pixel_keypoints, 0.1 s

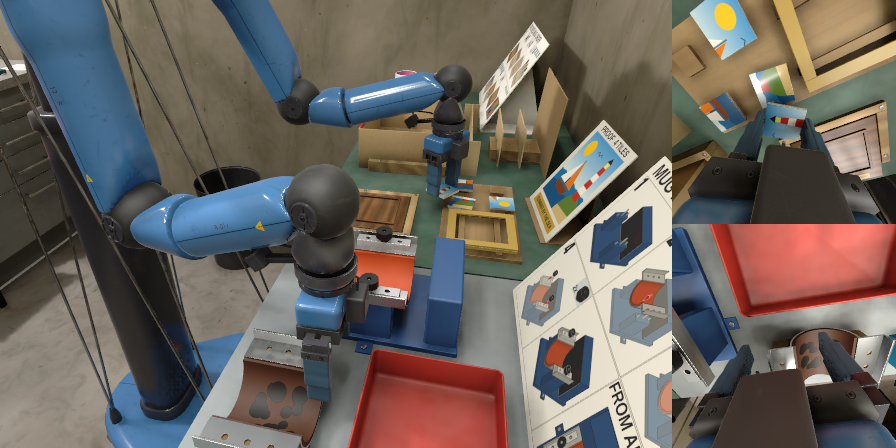R -7 168 577, 3 85 52, -22 52 -83, 94. L 237 -84 1016, 3 85 52, -77 35 -53, 51. Base. Camera 521, -3 -85 -52

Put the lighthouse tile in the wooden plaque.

R490585500 L584373480566454493593448471 B500500500
